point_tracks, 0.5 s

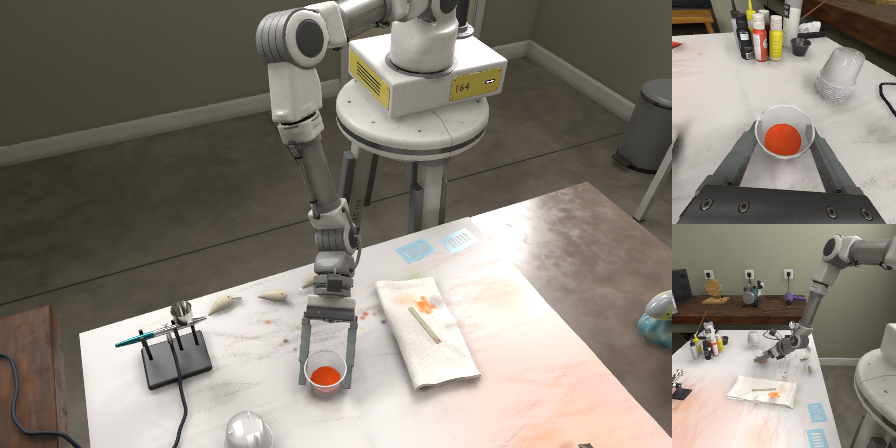R -18 260 940, -8 97 -25, -99 -7 8, 63. Camera 844, 0 -75 -67
0: (330.3, 306.6, 0.970)
1: (349.0, 380.8, 0.937)
2: (299.5, 376.4, 0.944)

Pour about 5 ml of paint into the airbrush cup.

0: (330.1, 304.3, 0.967)
1: (348.2, 378.6, 0.935)
2: (299.7, 374.3, 0.941)
